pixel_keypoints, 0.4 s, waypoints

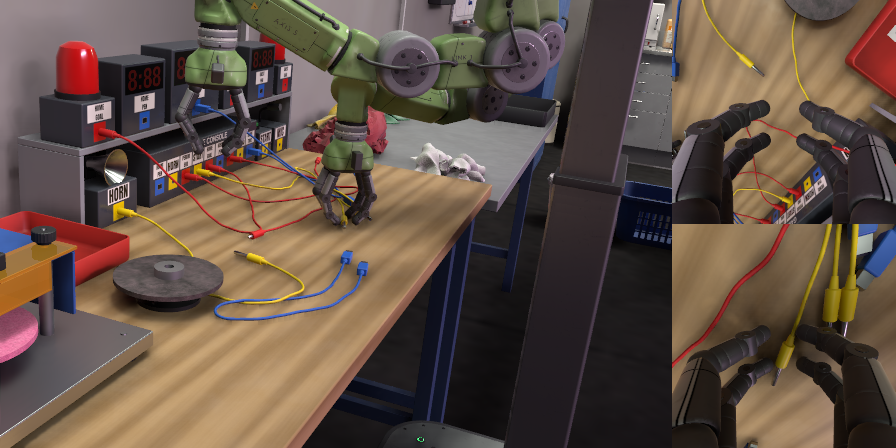R 13 -18 1444, -9 94 33, 94 -4 35, 24, tips 18 -20 147, 18 20 147, -18 20 147, -18 -20 146. L -193 -126 1190, -9 94 32, -99 -4 -17, 27, tips 19 22 147, 18 -21 146, -18 -21 146, -18 21 146. Base. Camera 461, 9 -94 -32

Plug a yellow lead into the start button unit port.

R509392508494482509512481507t500500500i500500500m500500500r500500500 L380265500360378500393381500t500500500i500499500m500500500r500500500 B500500500
